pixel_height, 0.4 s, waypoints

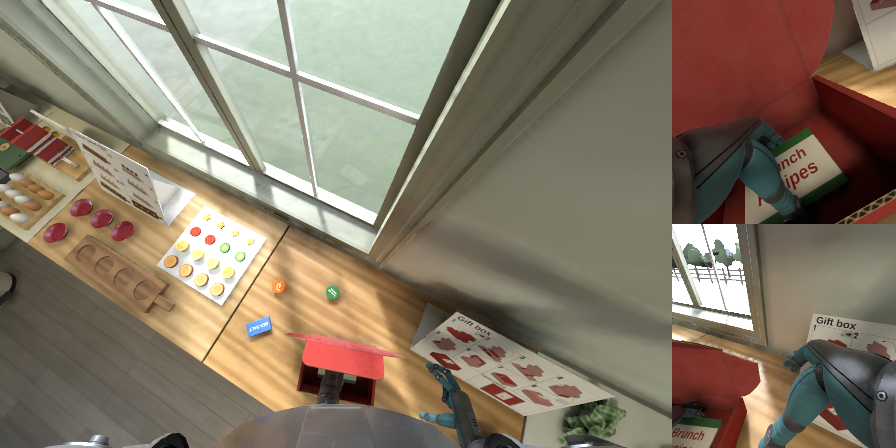R 253 743 -204, -51 84 18, 34 0 94, 96, tips 15 -12 123, 24 106 124, 6 106 125, -10 41 66. L 14 945 -184, 8 100 0, -18 1 -98, 95, tips 14 7 125, 21 -103 125, 4 -104 125, -13 -103 122. Base. Head 0 69. Camera 964, 0 93 36, 100 0 0

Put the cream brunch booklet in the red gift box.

R427390221t500500500i500500500m500500500r500500499 L339365015500499500485t500481503i499512503m500503500r500502500 B500500500 E500500
